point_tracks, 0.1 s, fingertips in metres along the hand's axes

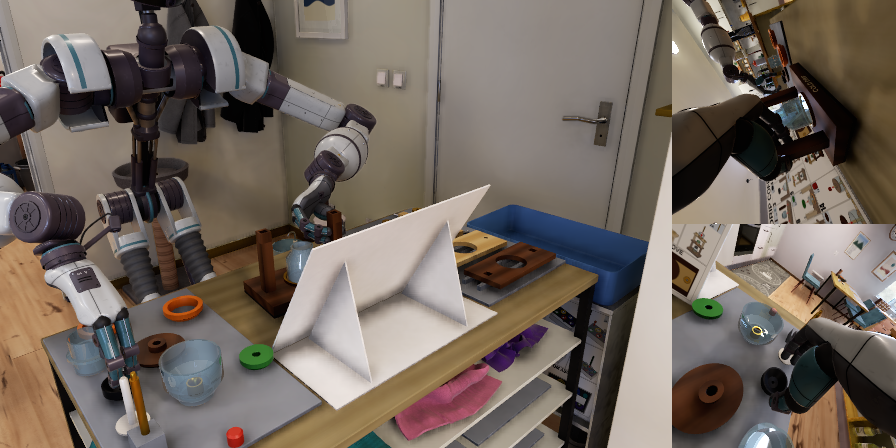R -356 219 861, 5 93 36, 65 24 -72, 66, tips 21 15 153, 30 101 155, 5 101 154. L -11 19 1213, 54 53 -66, 83 -21 51, 17, tips 18 -38 152, 34 -75 155, 8 -76 154. Base. Camera 588, -3 -93 -38
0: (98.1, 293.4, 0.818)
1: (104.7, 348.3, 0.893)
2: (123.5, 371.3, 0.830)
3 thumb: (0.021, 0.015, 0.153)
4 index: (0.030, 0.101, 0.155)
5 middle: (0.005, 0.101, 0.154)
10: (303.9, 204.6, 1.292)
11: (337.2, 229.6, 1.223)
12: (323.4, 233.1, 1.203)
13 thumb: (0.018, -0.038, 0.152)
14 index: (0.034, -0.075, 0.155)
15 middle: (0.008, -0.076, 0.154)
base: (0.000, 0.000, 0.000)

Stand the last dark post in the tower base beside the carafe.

0: (98.8, 294.9, 0.818)
1: (105.3, 349.6, 0.892)
2: (124.2, 372.8, 0.830)
4 index: (0.030, 0.102, 0.155)
5 middle: (0.005, 0.102, 0.154)
10: (304.5, 207.0, 1.294)
11: (335.1, 233.1, 1.221)
12: (326.8, 235.3, 1.210)
13 thumb: (0.025, -0.065, 0.143)
14 index: (0.032, -0.060, 0.150)
15 middle: (0.008, -0.063, 0.148)
